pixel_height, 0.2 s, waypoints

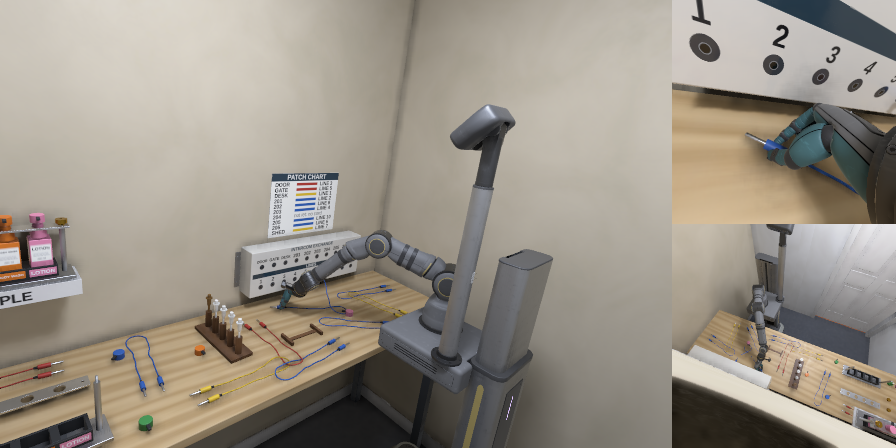R -138 762 1429, -41 91 -6, -16 0 99, 3, tips 14 27 105, 15 47 106, 5 37 54. Base. Camera 777, 3 26 96, 99 -11 0

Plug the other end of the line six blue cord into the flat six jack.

R284297057500502500497t501513496i501488495m500501498 B500500500
